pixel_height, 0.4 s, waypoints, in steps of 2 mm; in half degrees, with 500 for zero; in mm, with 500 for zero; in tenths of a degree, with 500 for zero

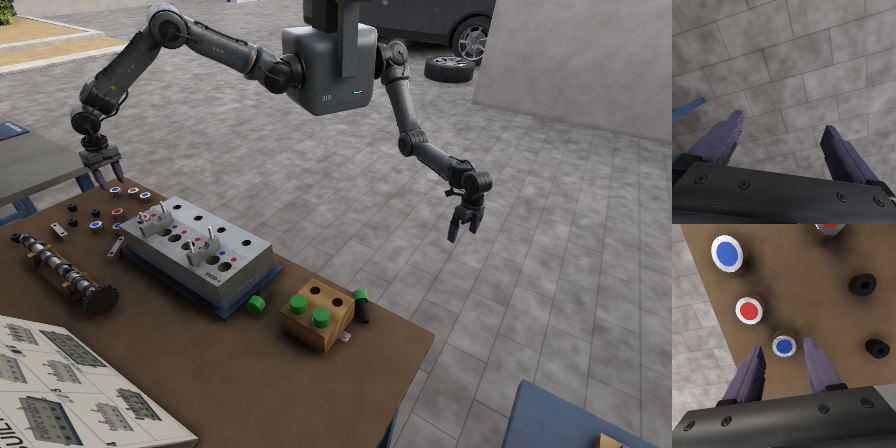R -719 614 1003, 0 100 0, -55 0 -83, 47. L 456 794 979, 0 100 0, 86 0 50, 94. Base. Camera 1526, 1 61 79, 100 -1 0

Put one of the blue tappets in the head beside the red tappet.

R114187445500500500500 L462233366 B500500500
